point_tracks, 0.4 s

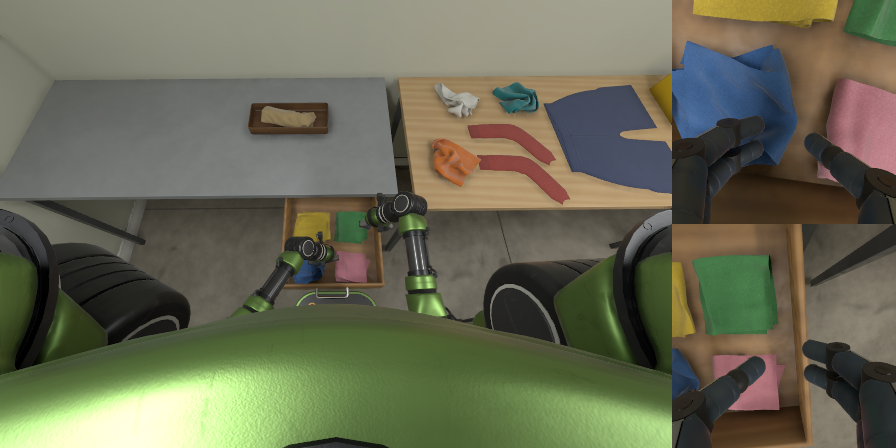R 144 10 908, 4 26 96, 100 -3 -3, 31, tips 0 -25 146, 12 24 147, -12 24 146. L -53 146 985, -5 33 94, 100 -3 6, 34, tips 0 26 145, 12 -25 147, -12 -25 147. Base. Head 0 69. Camera 1712, 0 -36 -93
0: (378.3, 216.3, 0.792)
1: (367.1, 225.8, 0.908)
2: (381.1, 225.4, 0.907)
3: (0.000, -0.025, 0.146)
4: (0.012, 0.024, 0.147)
5: (-0.012, 0.024, 0.146)
10: (321.7, 253.1, 0.872)
11: (328.6, 259.3, 0.987)
12: (315.1, 259.8, 0.984)
13: (0.000, 0.026, 0.145)
14: (0.012, -0.025, 0.147)
15: (-0.012, -0.025, 0.147)
base: (0.000, 0.000, 0.000)
head: (0.000, 1.200)

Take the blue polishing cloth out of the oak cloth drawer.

0: (378.3, 216.3, 0.792)
1: (367.1, 225.8, 0.909)
2: (381.2, 225.4, 0.907)
5: (-0.012, 0.023, 0.147)
10: (323.2, 253.5, 0.890)
11: (329.9, 260.6, 1.003)
12: (316.2, 260.9, 1.000)
13: (0.000, 0.027, 0.146)
14: (0.012, -0.026, 0.147)
15: (-0.012, -0.026, 0.147)
head: (0.002, 1.200)
